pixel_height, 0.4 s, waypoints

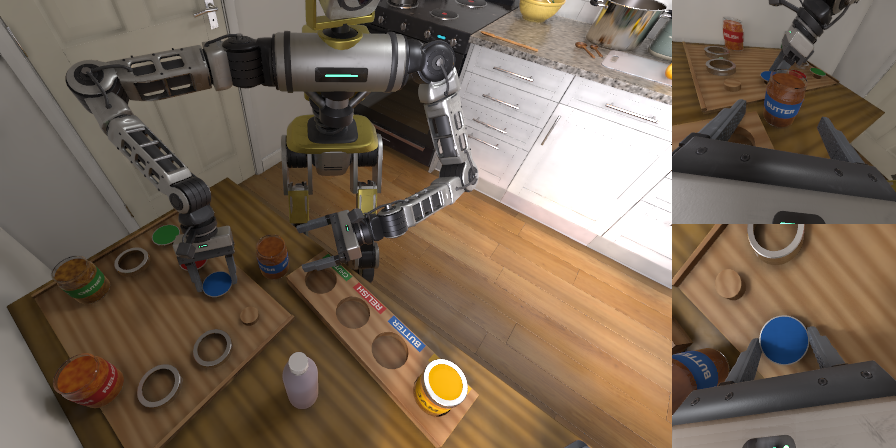R -245 643 372, 12 92 -38, -96 0 -29, 65. L -49 601 442, -95 26 -17, -18 -1 98, 101. Base. Camera 674, 3 76 65, 100 -4 0

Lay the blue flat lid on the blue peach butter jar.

R214272063500500500498 B500500500
